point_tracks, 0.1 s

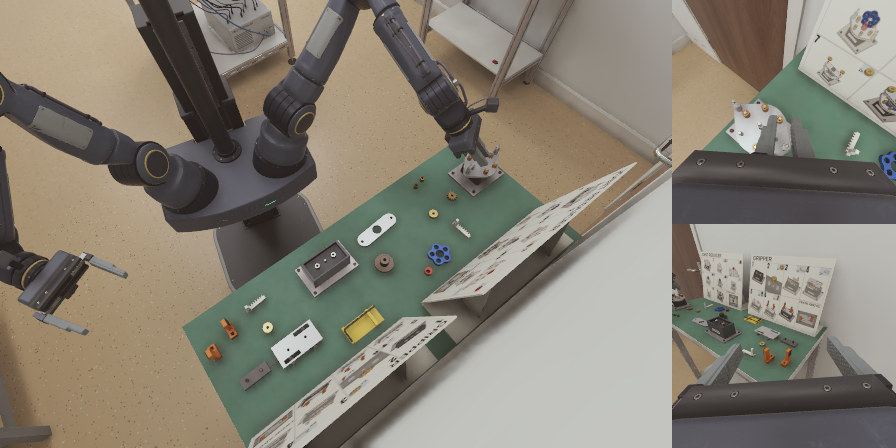R -454 148 708, 93 37 -1, -32 80 -51, 110. L 374 -168 929, 67 51 54, -31 85 -42, 18. Base. Camera 890, -4 -45 -89
0: (42.9, 276.6, 0.709)
1: (120.9, 270.3, 0.741)
2: (77.3, 331.3, 0.674)
10: (459.5, 125.6, 0.864)
11: (481.2, 162.4, 0.921)
12: (483.3, 151.0, 0.937)
base: (0.000, 0.000, 0.000)

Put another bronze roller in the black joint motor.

0: (42.7, 276.6, 0.709)
1: (120.7, 270.3, 0.741)
2: (77.1, 331.3, 0.674)
10: (439.1, 126.6, 0.875)
11: (462.1, 162.9, 0.932)
12: (464.6, 151.5, 0.947)
